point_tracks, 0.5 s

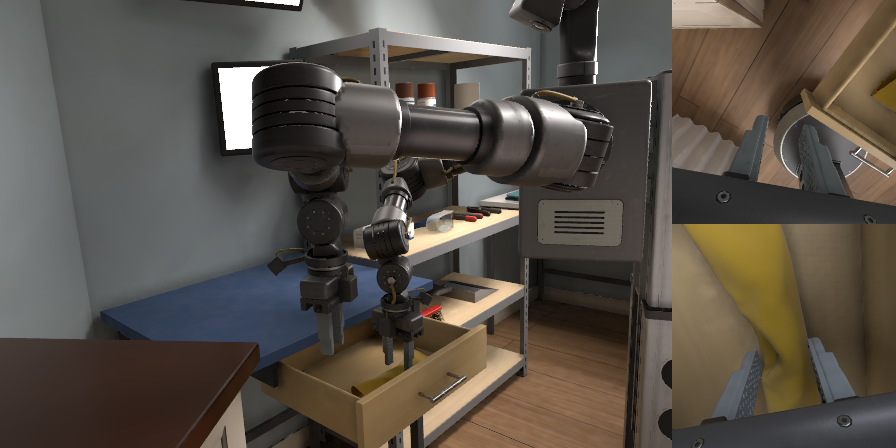R 142 313 1143, 6 98 20, 71 10 -69, 44. L -6 194 835, 7 98 20, 40 -20 89, 30. Base. Camera 1234, -6 -98 -19
0: (395.7, 311.1, 1.120)
1: (386.5, 357.2, 1.165)
2: (409.1, 365.3, 1.121)
10: (326.4, 271.0, 0.811)
11: (337.5, 334.7, 0.857)
12: (325.0, 347.2, 0.812)
base: (0.000, 0.000, 0.000)

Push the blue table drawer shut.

0: (419.2, 272.2, 1.105)
1: (411.1, 321.0, 1.147)
2: (431.2, 326.6, 1.109)
10: (326.8, 270.7, 0.810)
11: (337.8, 334.4, 0.856)
12: (325.3, 347.0, 0.812)
